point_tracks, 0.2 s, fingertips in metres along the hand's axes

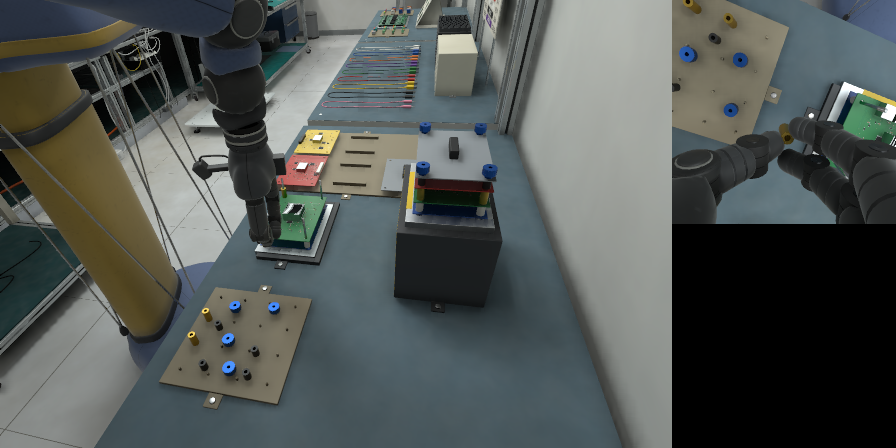R -123 15 648, 3 75 67, -9 -66 74, 0, tips 0 -11 177, 15 13 179, -15 5 176. Base. Camera 538, -7 -78 -62
0: (253.5, 174.8, 0.568)
1: (265.1, 235.3, 0.641)
2: (265.7, 227.6, 0.656)
3 thumb: (0.000, -0.011, 0.177)
4 index: (0.015, 0.013, 0.179)
5 middle: (-0.015, 0.005, 0.176)
base: (0.000, 0.000, 0.000)

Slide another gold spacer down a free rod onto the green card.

0: (276.2, 160.2, 0.597)
1: (284.9, 219.2, 0.671)
2: (284.9, 212.1, 0.686)
3 thumb: (0.000, -0.006, 0.174)
4 index: (0.015, 0.003, 0.175)
